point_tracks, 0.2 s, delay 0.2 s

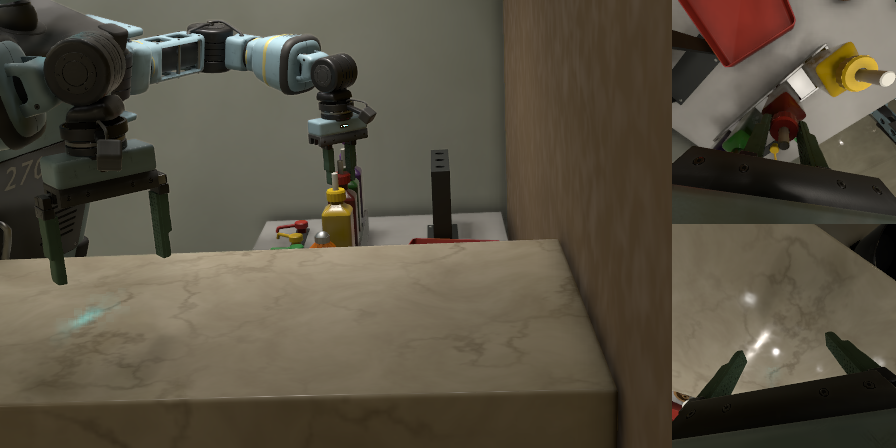R -243 38 1129, 7 95 30, -82 22 -53, 110. L 10 -95 2082, 6 95 29, -84 21 -49, 36. Base. Camera 705, -7 -95 -29
0: (96.2, 150.2, 1.094)
1: (165.2, 243.6, 1.164)
2: (53.7, 272.5, 1.095)
10: (336.0, 116.5, 2.047)
11: (328.2, 178.0, 2.069)
12: (351.5, 172.9, 2.096)
base: (0.000, 0.000, 0.000)

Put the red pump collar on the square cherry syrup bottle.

0: (96.6, 150.2, 1.094)
1: (165.6, 243.7, 1.164)
2: (54.1, 272.4, 1.095)
10: (336.5, 117.6, 2.048)
11: (328.5, 176.0, 2.092)
12: (352.4, 176.9, 2.073)
